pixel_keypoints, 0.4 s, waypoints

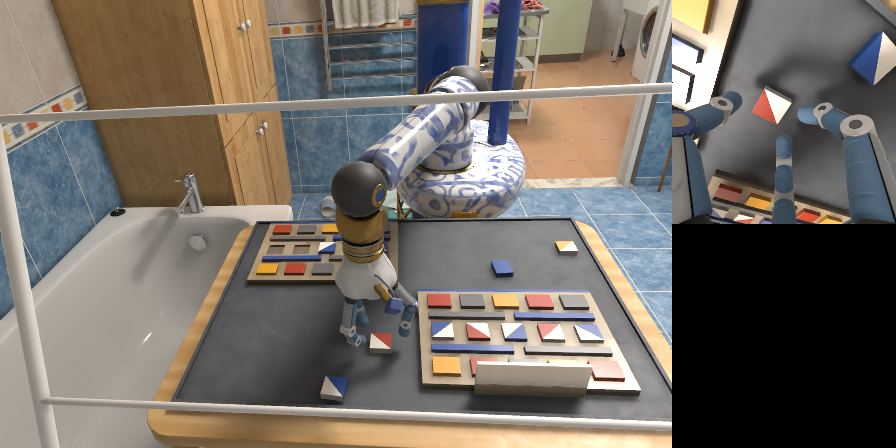R 54 167 768, 9 85 52, -99 1 16, 51, tips 0 -54 146, 22 12 146, -19 11 146. Base. Camera 593, -8 -85 -52

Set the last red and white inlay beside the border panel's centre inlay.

R528579513549668513514666510t500512500i492496500m503498500 B500500500
